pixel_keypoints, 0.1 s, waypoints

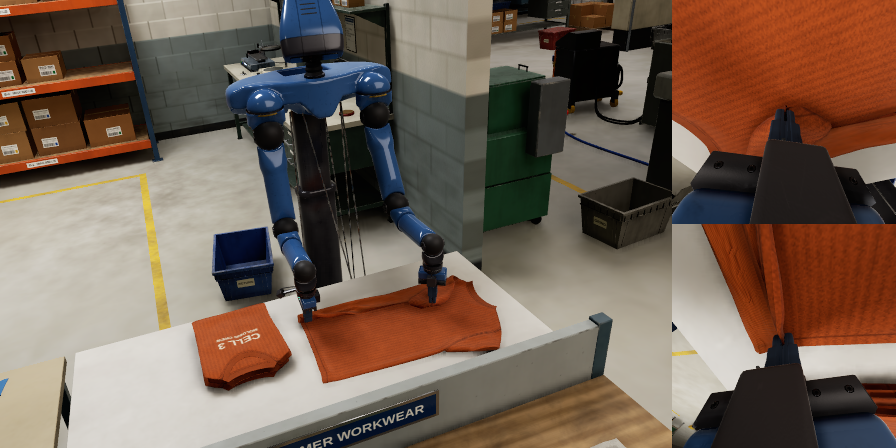R -101 335 2004, 2 79 61, 29 58 -76, 4. L 348 267 2009, 8 89 45, -96 -6 27, 2. Base. Camera 2022, -8 -89 -45

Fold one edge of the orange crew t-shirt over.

R469602500470632502472642498 L595567500594609499597610501 B500500500
